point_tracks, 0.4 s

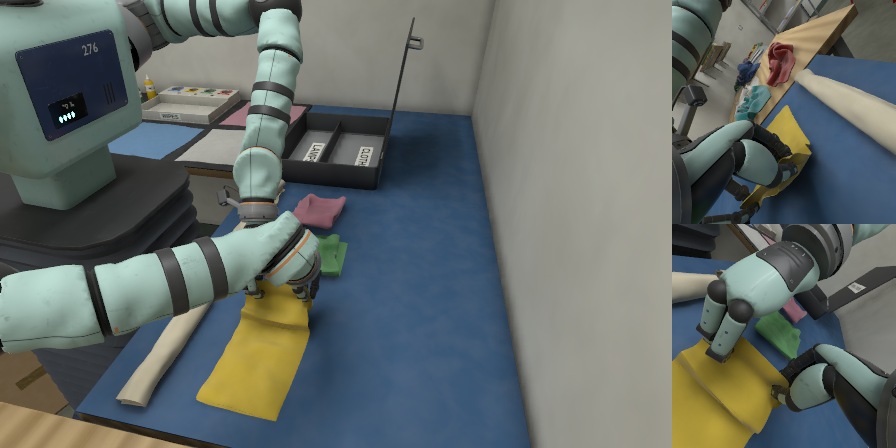R -50 119 652, 1 82 57, 25 -55 79, 0, tips 13 37 102, 18 45 105, 3 46 104. L -134 109 668, 11 83 55, 13 -56 82, 0, tips 13 -35 103, 18 -46 104, 3 -47 105. Base. Camera 527, 0 -81 -58
0: (300.0, 236.4, 0.584)
1: (302.7, 298.7, 0.645)
2: (306.5, 290.3, 0.660)
3: (0.013, 0.037, 0.102)
4: (0.018, 0.045, 0.105)
5: (0.003, 0.046, 0.104)
10: (239.1, 229.0, 0.603)
11: (257.8, 283.2, 0.676)
12: (254.3, 291.3, 0.660)
13: (0.013, -0.035, 0.103)
14: (0.018, -0.046, 0.104)
15: (0.003, -0.047, 0.105)
base: (0.000, 0.000, 0.000)

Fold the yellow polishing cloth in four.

0: (297.4, 230.0, 0.559)
1: (299.8, 294.8, 0.621)
2: (303.8, 286.0, 0.636)
3: (0.015, 0.045, 0.099)
4: (0.017, 0.038, 0.102)
5: (0.004, 0.045, 0.103)
10: (232.1, 221.8, 0.578)
11: (252.4, 278.5, 0.652)
12: (248.2, 286.9, 0.636)
13: (0.014, -0.044, 0.100)
14: (0.017, -0.041, 0.102)
15: (0.004, -0.044, 0.103)
